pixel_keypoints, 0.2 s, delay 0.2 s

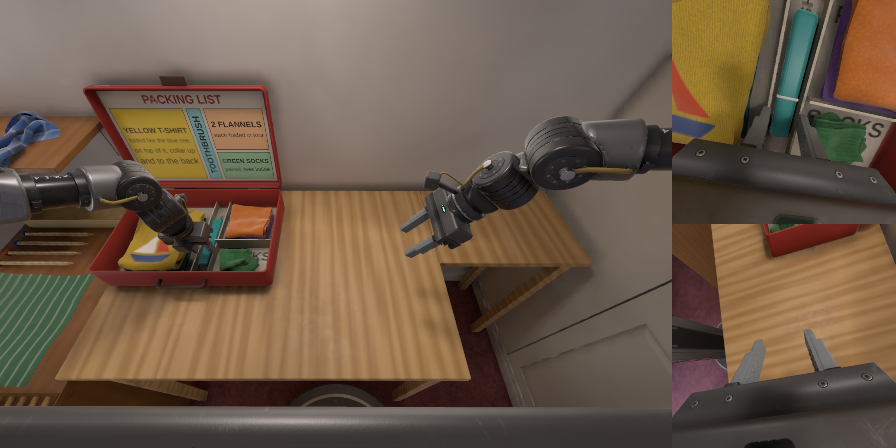R 158 34 572, -58 50 65, 1 -79 62, 55. L -381 70 760, 0 47 88, 100 1 0, 37. Base. Head 0 52. Camera 691, 0 -62 -79

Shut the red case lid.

R620477500575544500569501500 L340503462375530471351530471 B500500500
